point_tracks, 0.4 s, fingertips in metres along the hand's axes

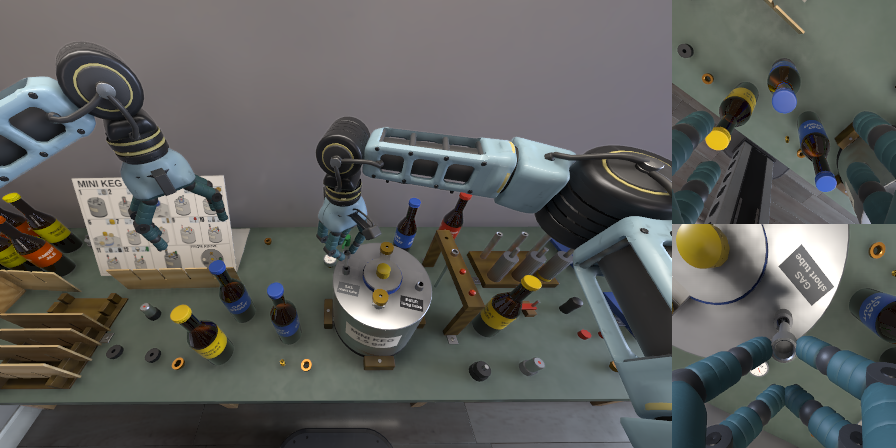R 12 46 496, 0 70 71, -82 40 -40, 12, tips 18 -14 131, 19 14 130, -19 6 132, -19 -5 132. L -259 -2 420, 0 70 71, 75 -47 46, 86, tips 19 51 131, 19 -51 131, -19 -51 131, -19 51 131. Base. Head 0 45. Camera 1369, 0 -70 -71
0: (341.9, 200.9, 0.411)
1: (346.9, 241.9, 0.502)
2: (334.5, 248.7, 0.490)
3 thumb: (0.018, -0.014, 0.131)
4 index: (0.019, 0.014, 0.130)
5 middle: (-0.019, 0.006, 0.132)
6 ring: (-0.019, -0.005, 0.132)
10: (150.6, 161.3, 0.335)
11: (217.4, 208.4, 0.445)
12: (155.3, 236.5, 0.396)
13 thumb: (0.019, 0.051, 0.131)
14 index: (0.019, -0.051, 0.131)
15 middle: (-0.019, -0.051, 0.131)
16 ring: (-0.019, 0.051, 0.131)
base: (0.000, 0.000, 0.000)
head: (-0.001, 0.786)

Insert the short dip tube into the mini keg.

0: (341.2, 205.0, 0.419)
1: (344.5, 246.2, 0.508)
2: (336.9, 250.5, 0.500)
3 thumb: (0.018, -0.007, 0.128)
4 index: (0.019, 0.004, 0.126)
5 middle: (-0.019, -0.006, 0.125)
6 ring: (-0.019, 0.008, 0.125)
10: (150.7, 161.3, 0.335)
11: (217.4, 208.5, 0.445)
12: (155.2, 236.5, 0.396)
15 middle: (-0.019, -0.051, 0.132)
